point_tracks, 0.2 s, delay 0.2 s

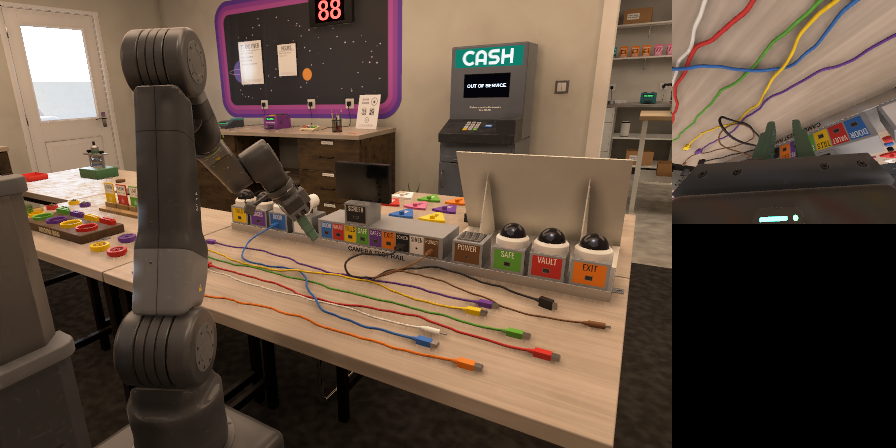R -62 23 1128, 49 76 43, -37 -26 89, 23. Base. Camera 453, -3 -96 -29
0: (284.2, 194.5, 1.076)
1: (313.0, 234.8, 1.108)
2: (307.6, 230.0, 1.147)
base: (0.000, 0.000, 0.000)

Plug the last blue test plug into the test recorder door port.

0: (306.7, 202.8, 0.996)
1: (336.3, 248.8, 1.010)
2: (334.6, 242.5, 1.051)
